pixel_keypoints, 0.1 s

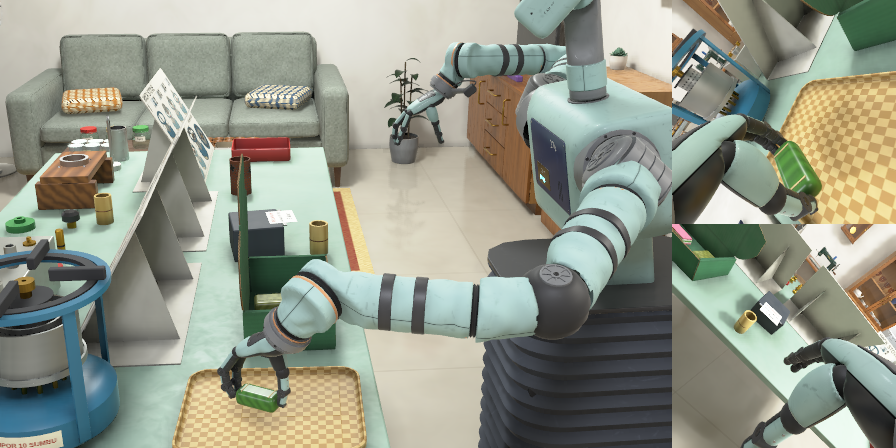R 188 -190 1814, 1 94 35, -100 3 -7, 81, tips 13 -10 103, 18 89 104, 3 90 105. L -107 236 1112, 0 94 35, 91 15 -38, 59, tips 13 -5 105, 18 -76 105, 3 -77 105. Base. Camera 1468, 0 -94 -35

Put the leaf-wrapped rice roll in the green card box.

R583295500 L431597528454717531413704523t501487499i500510500m500503500 B500500500
